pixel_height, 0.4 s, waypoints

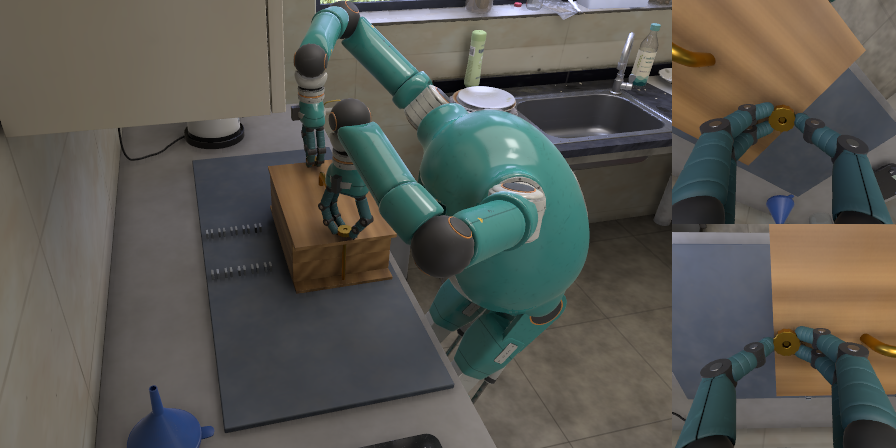R -44 678 1261, 0 100 -2, 30 -2 -95, 21, tips 0 -18 145, 12 20 147, -12 19 146. L 33 677 967, 0 100 0, 79 0 -62, 21, tips 0 19 145, 12 -19 146, -12 -19 146. Base. Camera 828, 1 57 82, 100 -2 0

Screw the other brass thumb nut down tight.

R310155153500448501508t500495500i500505500m500505500 L345226154500448500507t500504500i500496500m500496500 B500500500
